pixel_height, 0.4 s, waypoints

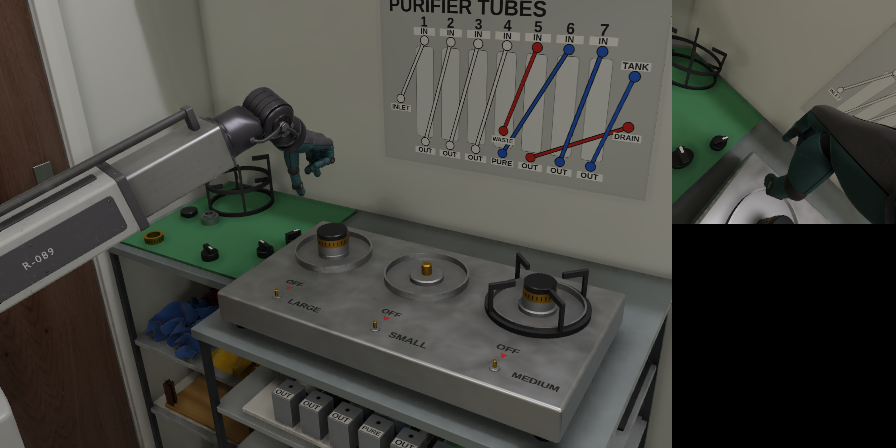R -86 508 1251, 8 99 14, 44 -16 89, 32, tips 15 13 122, 15 83 123, 6 36 87, -9 32 78, -18 32 70. Base. Camera 706, -3 44 90, 100 7 0

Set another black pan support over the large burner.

R271157201501463501501t500500500i500500500m500500500r500500499l501500500 B500500500
